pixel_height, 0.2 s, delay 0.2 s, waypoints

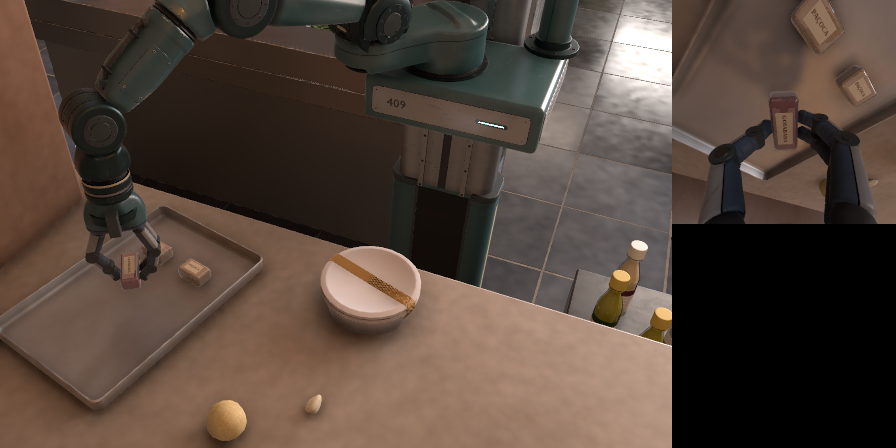R -282 658 671, 3 99 -10, 97 0 24, 21, tips 0 -17 121, 10 18 123, -10 18 122. Camera 718, 0 65 76, 100 -1 0

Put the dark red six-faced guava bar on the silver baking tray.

R129272053500502500485t500502499i500497499m500497499
